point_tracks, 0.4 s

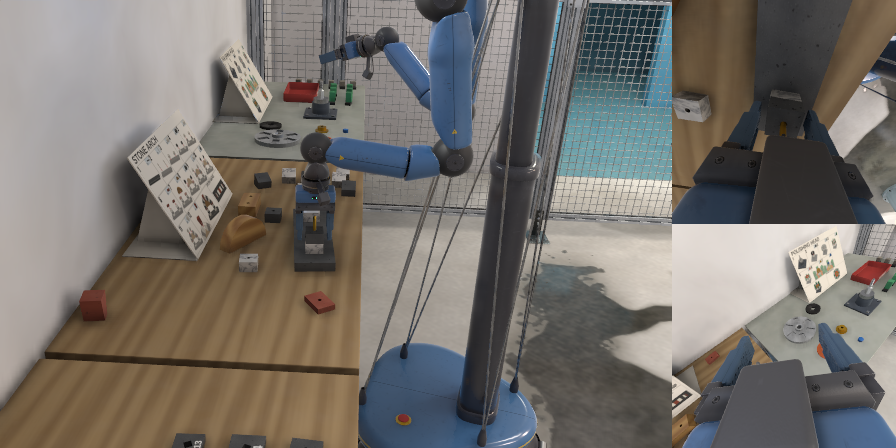R -7 -546 2141, -73 6 68, 64 -31 71, 94. L -54 24 1631, -3 90 43, 100 0 7, 62. Base. Camera 796, 3 -90 -43
0: (360.4, 47.0, 2.059)
1: (321.4, 58.4, 2.101)
2: (343.7, 53.8, 2.182)
10: (314.5, 188.1, 1.579)
11: (330.0, 232.7, 1.634)
12: (296.9, 232.7, 1.628)
base: (0.000, 0.000, 0.000)

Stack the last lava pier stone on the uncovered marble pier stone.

0: (360.4, 46.9, 2.059)
1: (321.4, 58.4, 2.101)
2: (343.7, 53.8, 2.182)
10: (311.2, 172.4, 1.580)
11: (326.8, 217.5, 1.635)
12: (293.7, 217.3, 1.629)
